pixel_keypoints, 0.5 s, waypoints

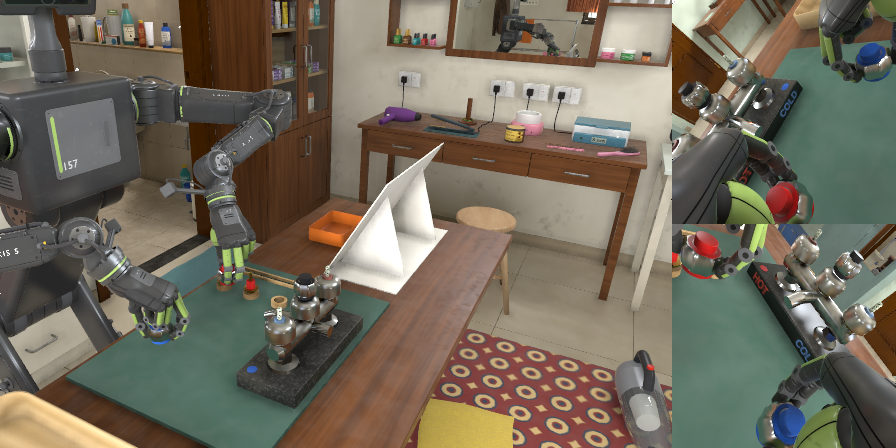R -316 193 977, -1 92 40, 100 -1 6, 33, tips 15 22 124, 24 71 125, 6 70 125, -10 43 56, -22 42 51. L -225 102 1126, -3 92 40, -50 -36 79, 33, tips 15 -21 124, 24 -69 126, 6 -69 125, -10 -43 56, -22 -42 51. Base. Camera 652, 3 -92 -40

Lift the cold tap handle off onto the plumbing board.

R308607526305690526326689525t502527492i498485496m500486495r500500500l500500500 L365528538366597531371610543t501478495i498512497m500512496r500500500l501501500 B500500500
